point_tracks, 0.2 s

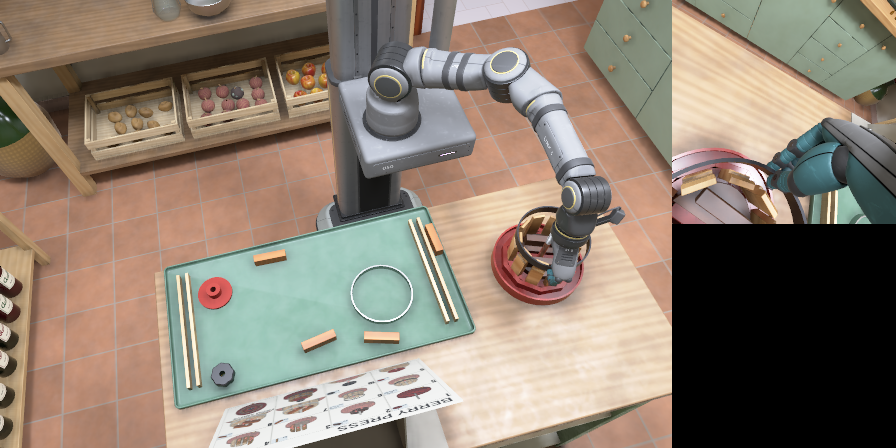R 444 92 1069, 12 19 98, -18 97 -17, 0, tips 12 34 105, 20 44 106, 5 46 105. Base. Camera 1128, -5 -52 -85
0: (573.3, 261.4, 0.952)
1: (554.6, 263.5, 1.071)
2: (553.5, 273.2, 1.068)
3: (0.012, 0.034, 0.105)
4: (0.020, 0.044, 0.106)
5: (0.005, 0.046, 0.105)
base: (0.000, 0.000, 0.000)

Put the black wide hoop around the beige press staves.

0: (570.5, 264.7, 0.963)
1: (552.5, 265.6, 1.081)
2: (551.3, 275.2, 1.078)
3: (0.015, 0.051, 0.099)
4: (0.017, 0.034, 0.102)
5: (0.005, 0.040, 0.103)
